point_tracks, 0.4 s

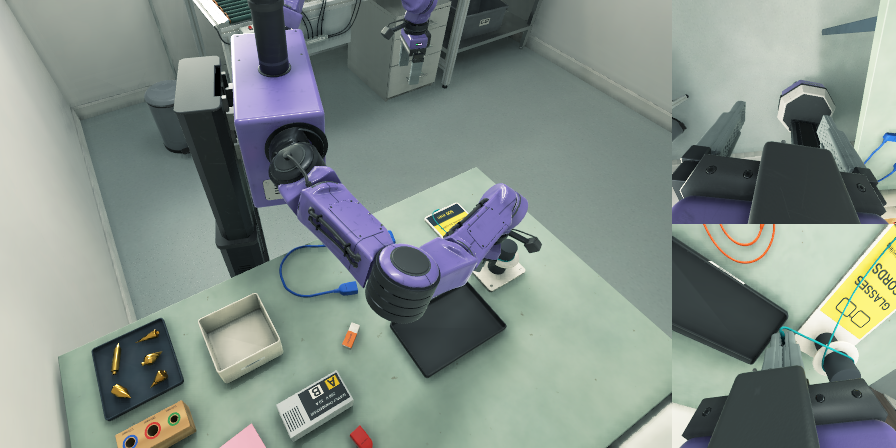R 331 95 961, 2 62 79, 26 -76 59, 5. L 221 -465 1229, 0 62 78, 18 77 -61, 94. Base. Camera 921, 0 -62 -78
0: (488.5, 233.0, 0.866)
1: (474.2, 267.6, 0.954)
2: (474.8, 258.9, 0.968)
10: (413.7, 30.4, 1.135)
11: (413.4, 80.1, 1.194)
12: (402.5, 59.9, 1.264)
base: (0.000, 0.000, 0.000)

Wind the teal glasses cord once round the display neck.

0: (536.0, 272.5, 0.811)
1: (518.5, 305.4, 0.898)
2: (518.4, 297.6, 0.910)
10: (413.8, 30.4, 1.135)
11: (413.5, 80.1, 1.194)
12: (402.6, 59.9, 1.264)
